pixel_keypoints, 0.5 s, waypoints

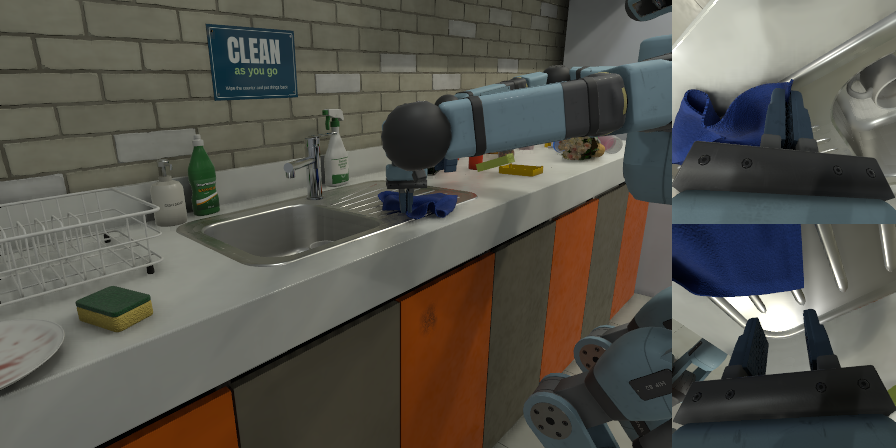R 332 -173 1313, 4 96 28, -35 -25 90, 39. L 174 -43 1075, 4 96 28, -100 2 5, 4. Camera 1228, -4 -96 -28

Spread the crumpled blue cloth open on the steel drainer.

R609354500613416500602412500 L572406471568480471574479473
